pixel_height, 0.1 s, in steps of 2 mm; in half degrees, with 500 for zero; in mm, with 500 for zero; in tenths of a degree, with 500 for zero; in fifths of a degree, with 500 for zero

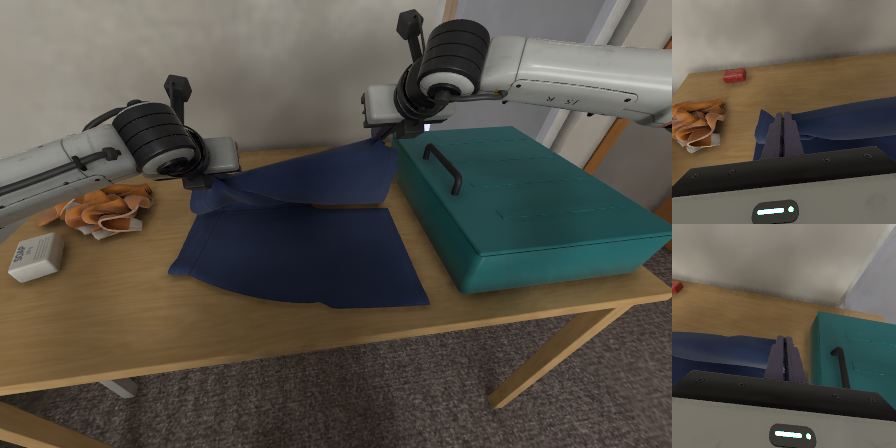R 86 222 532, -15 62 77, 98 1 18, 4. L -241 287 486, -17 61 77, 98 -1 22, 3. Base. Head -14 41. Camera 1179, 0 66 75, 100 0 0

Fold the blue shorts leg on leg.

R379131479500500499497 L215172446500499501497 B455500500
